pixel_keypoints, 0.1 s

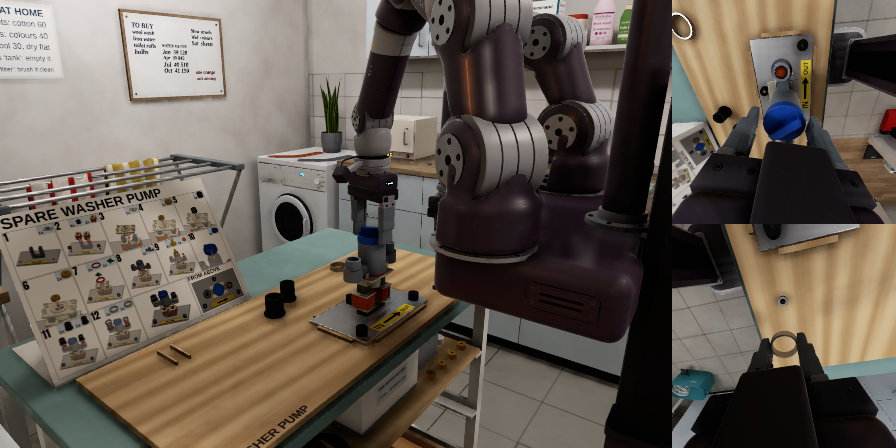R 263 56 1121, 1 96 28, -78 -17 61, 37. L 72 17 958, 2 96 30, 59 23 -77, 68. Base. Camera 482, -1 -96 -29

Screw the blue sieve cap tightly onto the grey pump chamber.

R614459500619537503602532496 L535423500548518506524505494 B500500500
